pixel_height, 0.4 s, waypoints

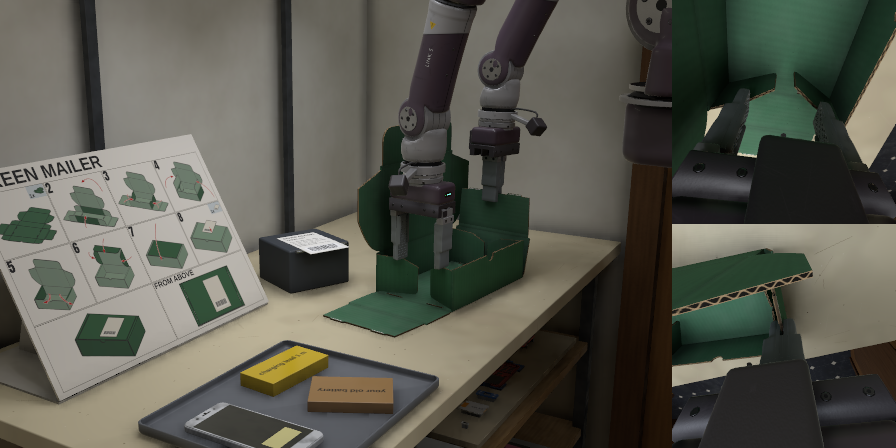R 282 319 1485, -4 100 -4, 64 5 77, 2. L 136 379 1295, 0 100 0, 76 0 -65, 70. Base. Camera 455, 0 24 97, 100 0 0

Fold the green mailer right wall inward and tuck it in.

R506187140476501519512 L420260068499500500501 B500500500
